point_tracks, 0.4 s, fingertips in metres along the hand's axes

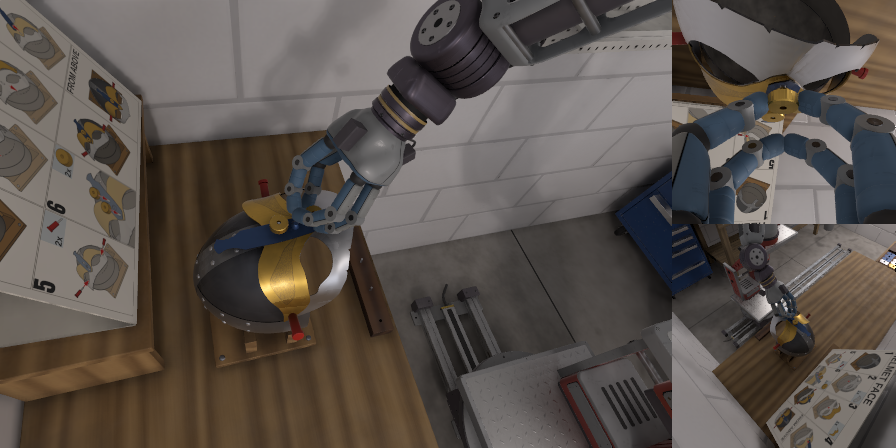R -36 -16 505, -64 63 43, 50 77 -40, 18, tips 18 -17 146, 18 17 146, -18 5 142, -18 -6 142. Base. Camera 702, 15 -53 -83
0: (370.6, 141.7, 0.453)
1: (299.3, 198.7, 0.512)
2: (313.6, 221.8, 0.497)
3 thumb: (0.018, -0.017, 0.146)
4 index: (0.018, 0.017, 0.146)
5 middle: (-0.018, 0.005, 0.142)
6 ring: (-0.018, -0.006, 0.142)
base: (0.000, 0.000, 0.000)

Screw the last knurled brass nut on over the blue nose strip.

0: (376.6, 151.6, 0.446)
1: (303.5, 200.9, 0.512)
2: (307.9, 216.1, 0.500)
3 thumb: (0.018, 0.000, 0.139)
4 index: (0.018, -0.008, 0.135)
5 middle: (-0.018, -0.007, 0.135)
6 ring: (-0.018, 0.006, 0.136)
